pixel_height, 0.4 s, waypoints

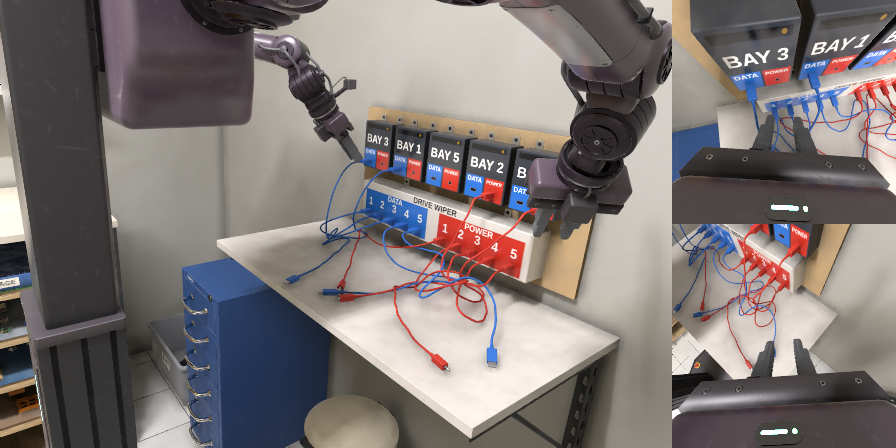R 319 212 664, 9 79 61, 99 0 -15, 27. L 55 218 1194, 57 79 22, 34 1 -94, 27. Base. Camera 453, 2 31 95, 100 -5 0

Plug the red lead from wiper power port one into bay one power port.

R552228241 L350166221500552500500 B501500500
